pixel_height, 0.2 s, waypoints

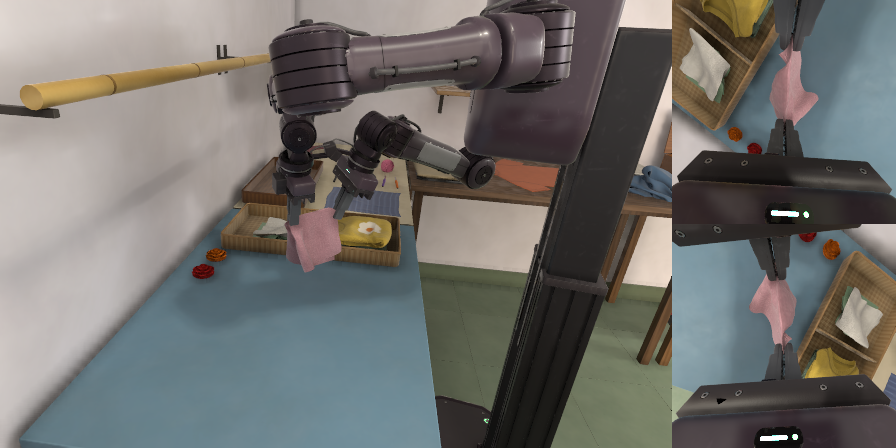R 25 376 918, -34 94 6, -43 -21 88, 2. L -73 375 870, -4 98 21, 42 21 -88, 2. Base. Camera 547, 2 40 91, 100 -6 0

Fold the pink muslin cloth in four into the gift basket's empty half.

R333207177505491504498 L291213178507491502499 B500500500
